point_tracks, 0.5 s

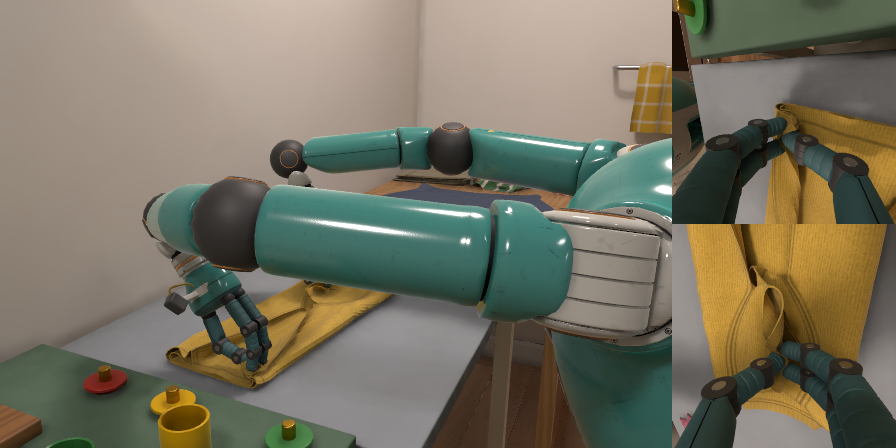R -25 105 1100, 26 96 10, -83 17 53, 0, tips 0 -7 146, 12 5 147, -12 5 147. L -118 190 818, 52 85 -8, -70 48 54, 0, tips 0 7 145, 12 -5 147, -12 -5 147. Base. Camera 425, -1 -97 -26
0: (305.0, 217.5, 1.087)
1: (326.4, 277.9, 1.094)
2: (317.7, 279.1, 1.105)
3: (0.000, -0.007, 0.146)
4: (0.012, 0.005, 0.147)
5: (-0.012, 0.005, 0.147)
10: (208.1, 284.6, 0.828)
11: (246.4, 360.4, 0.824)
12: (255.2, 355.4, 0.813)
13: (0.000, 0.007, 0.145)
14: (0.012, -0.005, 0.147)
15: (-0.012, -0.005, 0.147)
base: (0.000, 0.000, 0.000)

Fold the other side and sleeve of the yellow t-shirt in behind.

0: (307.2, 216.2, 1.085)
1: (332.7, 276.8, 1.088)
2: (308.8, 278.5, 1.116)
3: (0.000, -0.028, 0.145)
4: (0.012, 0.028, 0.147)
5: (-0.012, 0.027, 0.147)
10: (209.0, 280.3, 0.825)
11: (234.9, 361.5, 0.835)
12: (260.3, 350.7, 0.805)
13: (0.000, 0.029, 0.146)
14: (0.012, -0.027, 0.146)
15: (-0.012, -0.027, 0.146)
base: (0.000, 0.000, -0.001)
